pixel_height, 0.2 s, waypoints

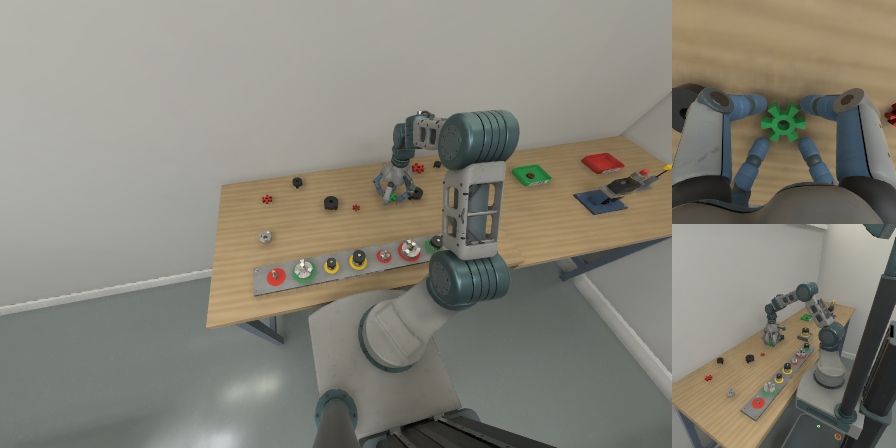R 212 664 587, 0 100 0, -89 0 46, 61, tips 0 -40 157, 40 0 158, 0 40 158, -40 0 157. Base. Head -12 56. Camera 686, 0 83 56, 100 0 0

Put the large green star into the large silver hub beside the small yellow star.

R389194018500500500493t500502500i496500499m500497500r502500501 B500500500 E501499
